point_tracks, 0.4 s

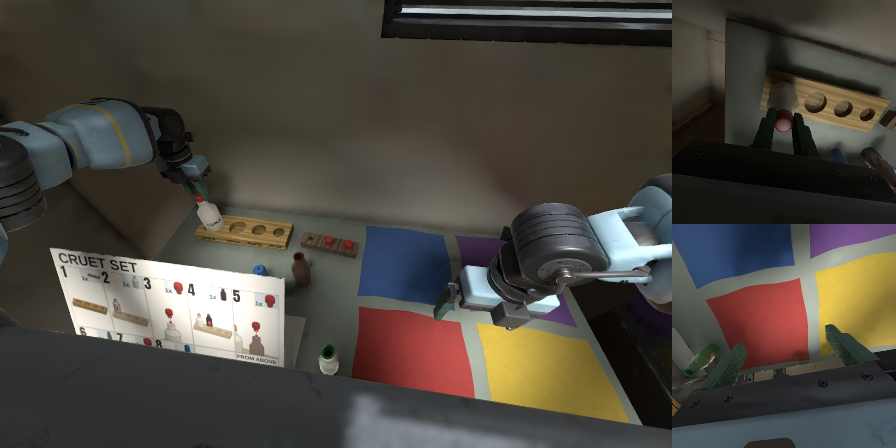R 241 163 427, 0 67 74, 99 10 -9, 110. L -384 -80 693, 1 66 75, 99 10 -10, 23. Base. Head 8 48. Camera 1408, 0 -67 -74
0: (509.8, 282.7, 0.338)
1: (434.9, 311.3, 0.433)
2: (512.8, 321.6, 0.421)
10: (178.5, 158.0, 0.603)
11: (206.2, 195.3, 0.691)
12: (192.0, 194.0, 0.695)
base: (0.000, 0.000, 0.000)
head: (0.139, 0.836)

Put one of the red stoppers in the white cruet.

0: (507.8, 280.0, 0.340)
1: (433.7, 309.2, 0.435)
2: (511.4, 319.4, 0.422)
10: (181.4, 164.2, 0.617)
11: (204.5, 200.0, 0.705)
12: (198.0, 199.4, 0.707)
